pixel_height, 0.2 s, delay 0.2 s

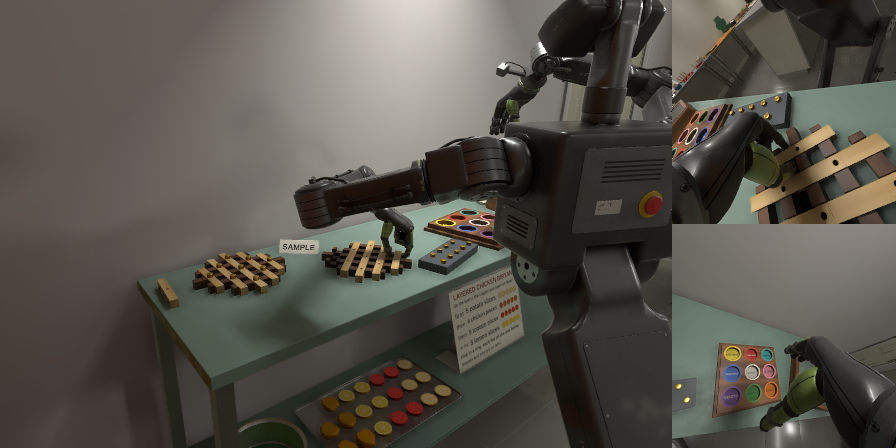R 477 156 1261, 0 100 1, -22 -1 98, 96, tips 15 -12 123, 21 106 124, 4 106 125, -13 107 122, -28 104 102. L 165 460 1103, -2 100 -6, -98 0 20, 11, tips 15 -29 124, 15 -65 125, 7 -45 63, -10 -43 56, -22 -41 51. Base. Camera 484, 0 32 95, 100 0 0

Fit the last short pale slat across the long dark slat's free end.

R504132328t500500500 L396244054500499500502t500503500i500498500m499501509r500502507l500502506 B500500500
